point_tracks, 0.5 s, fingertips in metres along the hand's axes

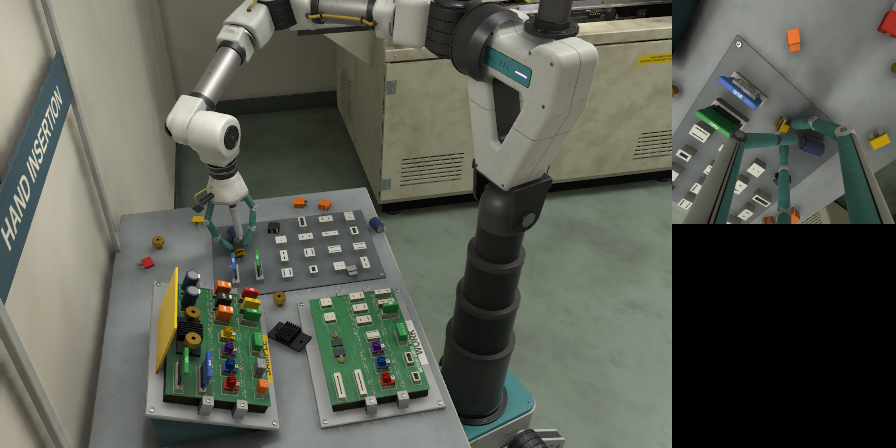R -213 50 1359, 5 76 65, -38 -59 72, 25, tips 0 17 188, 17 9 200, -17 10 200. Base. Camera 892, -1 -79 -61
0: (229.3, 203.2, 1.281)
1: (240.8, 252.2, 1.343)
2: (235.4, 239.7, 1.375)
3 thumb: (0.000, 0.017, 0.188)
4 index: (0.017, 0.009, 0.200)
5 middle: (-0.017, 0.010, 0.200)
base: (0.000, 0.000, 0.000)

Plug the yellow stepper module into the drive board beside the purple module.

0: (220.1, 187.1, 1.334)
1: (237.9, 240.9, 1.336)
2: (233.6, 238.6, 1.377)
3 thumb: (0.000, 0.017, 0.189)
